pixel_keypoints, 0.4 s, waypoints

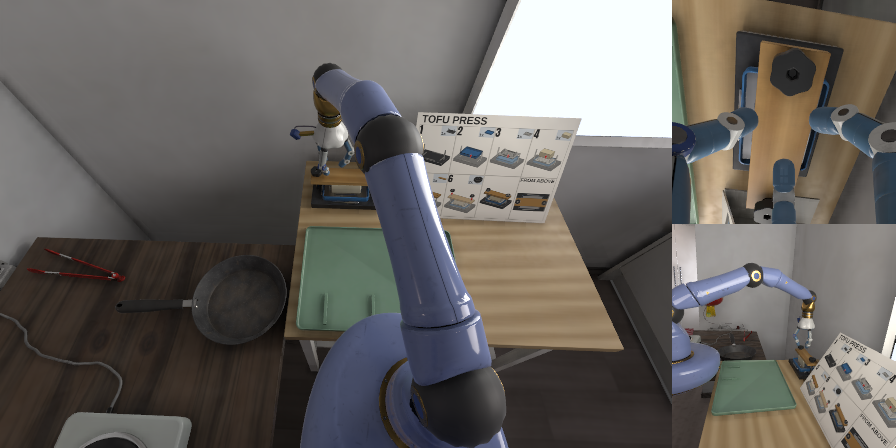R -15 -173 891, 0 56 83, 40 -76 51, 44, tips 0 -30 147, 26 15 146, -26 15 146. Base. Camera 773, 0 -56 -83

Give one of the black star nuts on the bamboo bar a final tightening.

R534361495529425490530398499t500500500i500501500m500500500 B500500500
